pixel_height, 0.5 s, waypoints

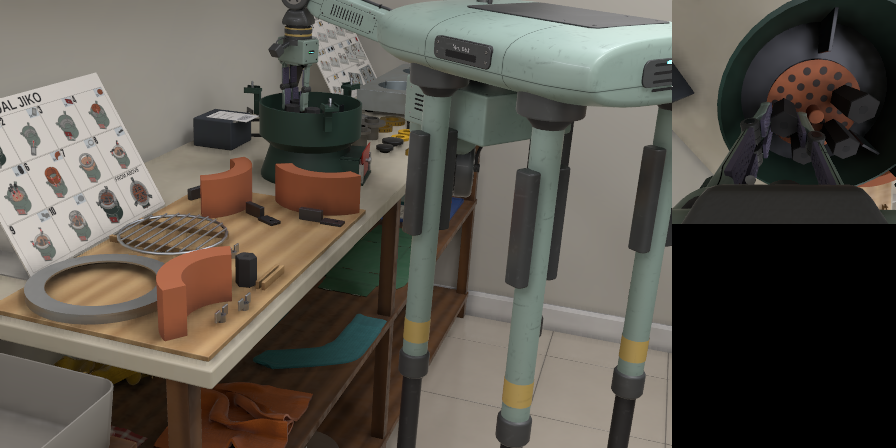R -77 441 2003, 0 100 0, 75 0 -66, 30. Base. Camera 606, 1 35 94, 100 -3 0

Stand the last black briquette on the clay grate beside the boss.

R296102163500501500517 B500500500
